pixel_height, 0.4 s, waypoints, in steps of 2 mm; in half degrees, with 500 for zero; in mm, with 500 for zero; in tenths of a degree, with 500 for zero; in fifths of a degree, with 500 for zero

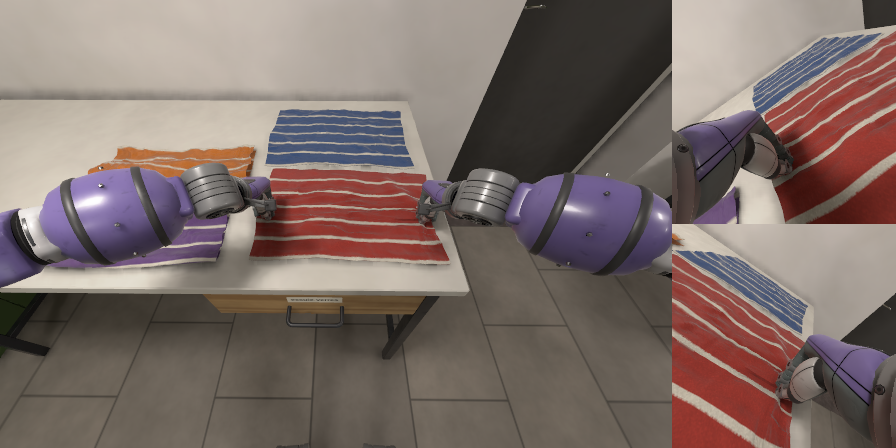R 199 465 383, -5 100 6, 3 -6 100, 0, tips 14 41 125, 22 48 125, 4 48 125, -13 47 122. L -158 465 394, 5 100 6, -3 6 -100, 0, tips 14 -42 125, 21 -49 125, 4 -50 124, -13 -47 121. Base. Head 0 52. Camera 1281, 0 79 62, 100 0 0

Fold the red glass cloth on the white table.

R421218406500500500501t502519493i498488495m500495497r500500500 L267214406498500499500t503482493i499512495m500504498r500500500 B500500500 E500501
